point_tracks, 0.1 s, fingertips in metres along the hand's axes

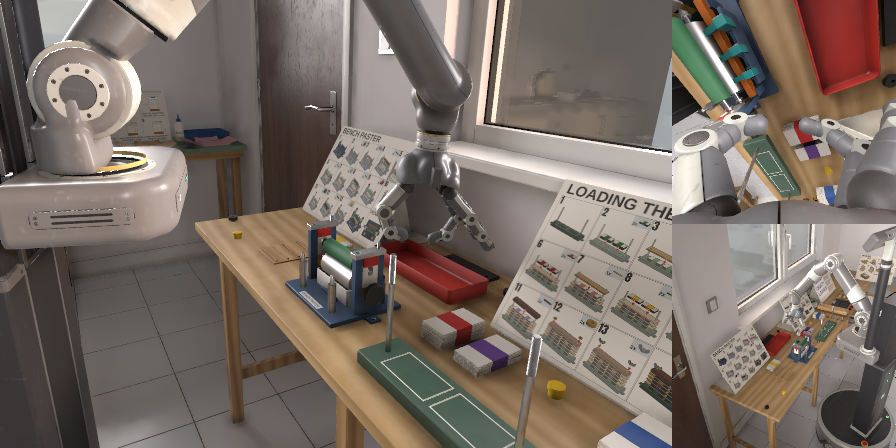R 154 31 911, -9 94 32, 99 7 9, 38, tips 0 -32 158, 30 124 157, 0 29 160, -30 124 157. Base. Camera 463, 2 -95 -32
0: (425.9, 177.8, 0.873)
1: (401.3, 238.5, 0.908)
2: (431.1, 240.5, 0.913)
3 thumb: (0.000, -0.032, 0.158)
4 index: (0.030, 0.124, 0.157)
5 middle: (0.000, 0.029, 0.160)
6 ring: (-0.030, 0.124, 0.157)
base: (0.000, 0.000, 0.000)

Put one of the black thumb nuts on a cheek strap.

0: (433.5, 179.8, 0.885)
1: (412.1, 241.8, 0.912)
2: (439.1, 240.5, 0.930)
4 index: (0.030, 0.124, 0.158)
